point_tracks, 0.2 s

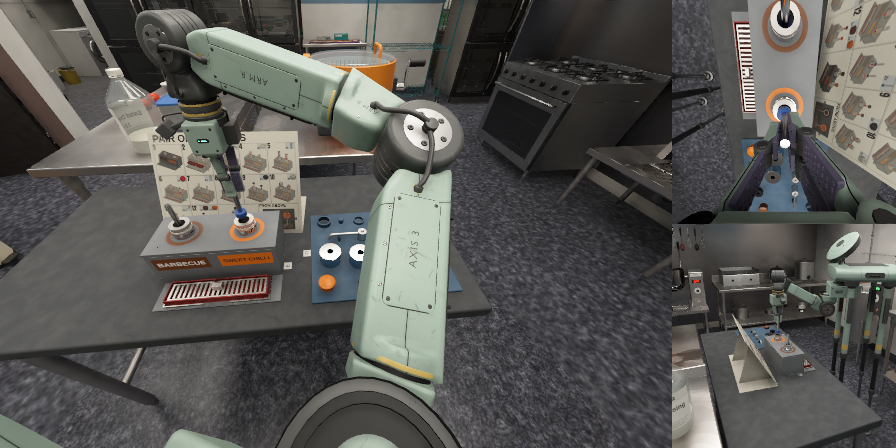R -222 -77 502, 0 72 69, -9 -69 72, 9. Base. Camera 1335, 0 -72 -69
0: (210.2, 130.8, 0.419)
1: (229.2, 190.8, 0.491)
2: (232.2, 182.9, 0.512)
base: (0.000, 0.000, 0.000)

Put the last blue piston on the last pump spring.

0: (211.8, 133.4, 0.422)
1: (230.9, 191.3, 0.498)
2: (233.0, 185.9, 0.513)
